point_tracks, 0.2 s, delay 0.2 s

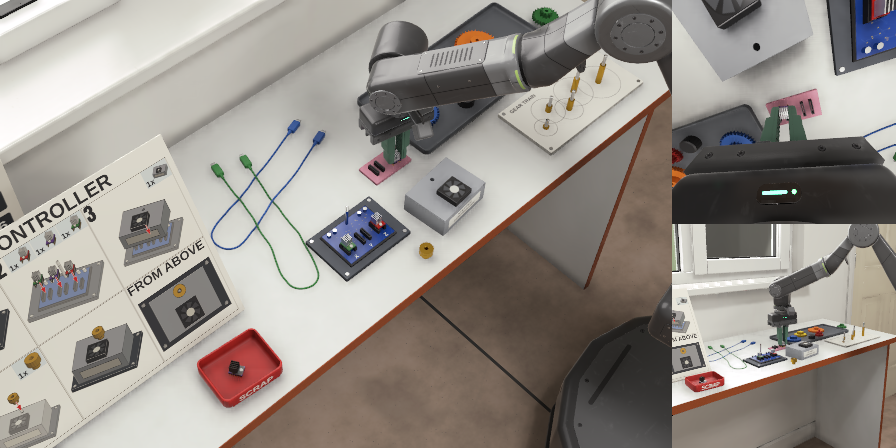R 96 -117 1601, 2 58 81, -88 40 -26, 12. Camera 1980, 0 -60 -80
0: (396.1, 101.6, 1.503)
1: (402.3, 147.9, 1.605)
2: (385.6, 155.3, 1.597)

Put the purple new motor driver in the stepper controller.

0: (396.1, 100.5, 1.501)
1: (399.2, 148.3, 1.601)
2: (388.7, 153.0, 1.596)
